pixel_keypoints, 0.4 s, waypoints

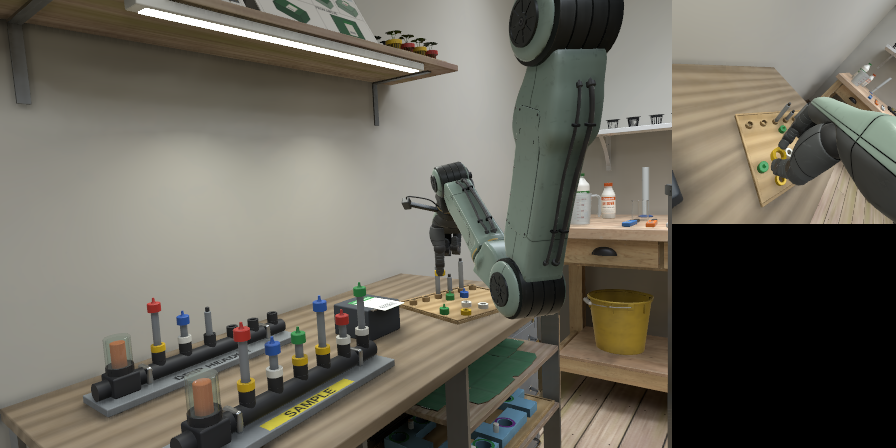R 266 109 1236, 0 99 16, 25 -15 96, 10, tips 20 35 148, 22 74 150, 8 54 76, -14 51 68. Base. Camera 378, -6 -99 -10

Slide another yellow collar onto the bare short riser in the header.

R553496452551570455551567449t501511497i501490497m500500500r500500500 B500500500
